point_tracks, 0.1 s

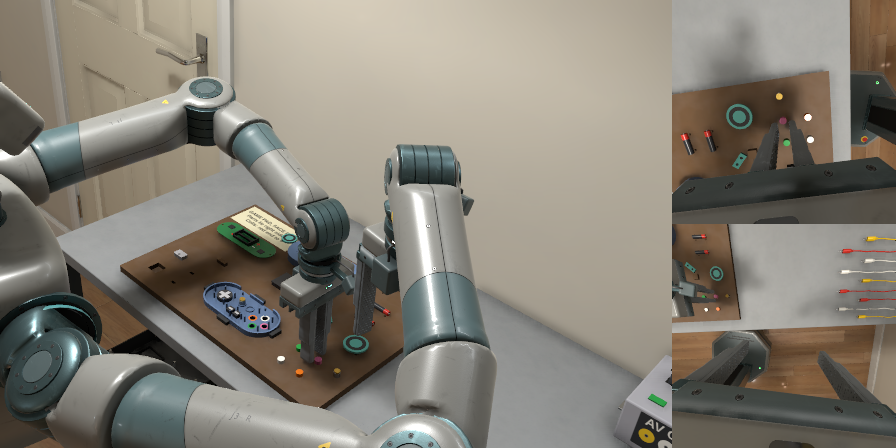R 76 167 991, -7 84 54, 58 47 -66, 128. L -39 218 1350, -7 84 54, -68 35 -64, 20. Base. Camera 945, 6 -84 -54
0: (406.3, 278.3, 0.927)
1: (360.0, 322.0, 1.040)
2: (434.2, 389.8, 0.942)
10: (316.2, 294.0, 1.286)
11: (304.3, 354.3, 1.337)
12: (320.4, 343.9, 1.363)
base: (0.000, 0.000, 0.000)

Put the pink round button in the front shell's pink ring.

0: (406.0, 278.1, 0.927)
1: (359.8, 321.9, 1.040)
2: (434.0, 389.6, 0.942)
10: (315.8, 296.7, 1.288)
11: (304.1, 356.8, 1.340)
12: (320.1, 346.3, 1.365)
